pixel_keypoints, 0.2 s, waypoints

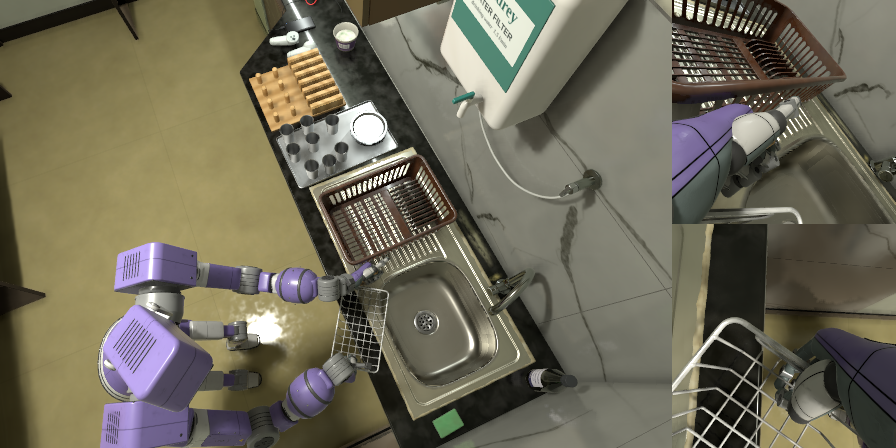R 58 444 1357, 21 -34 92, -3 94 35, 0, tips 17 51 119, 23 65 124, 4 55 126, -11 60 121. L 173 196 1379, 88 41 25, -19 77 -61, 0, tips 68 -93 80, 22 -39 60, 5 -38 52, -12 -36 49. Base. Camera 2293, -2 -35 -94

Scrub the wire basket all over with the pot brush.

R510732500516692500516699500t502512494i498482493m500489495r500497499 L519566494549590494550583494t496498500i500497497m500496501r499498498 B500500500
